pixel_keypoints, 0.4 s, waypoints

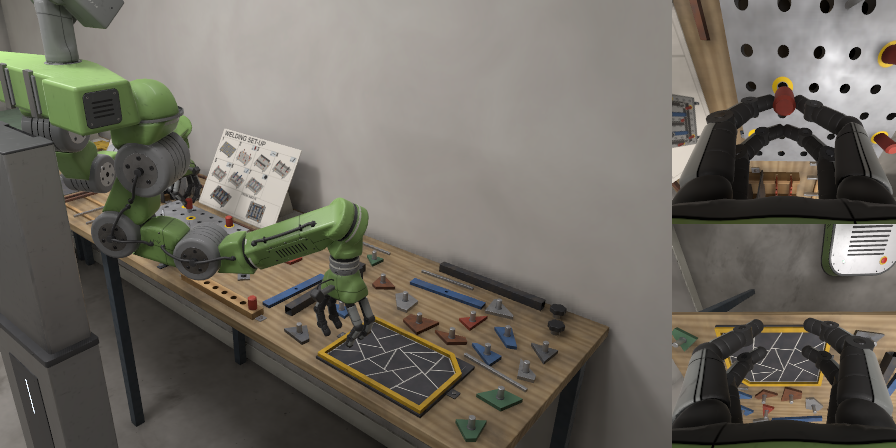R 16 225 1242, 0 91 41, -76 -27 60, 44, tips 18 -30 146, 18 30 147, -18 30 147, -18 -30 147. L -521 -85 2059, 0 92 40, -67 30 -68, 17, tips 19 16 146, 18 -17 145, -18 -5 142, -18 5 141. Base. Camera 873, 0 -91 -41

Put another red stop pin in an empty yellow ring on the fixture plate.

R507584499519669498494650501t500501500i500500500m500500500r500500500 L347419503348469506353467501t500476488i500536480m500523486r500477486 B500500500
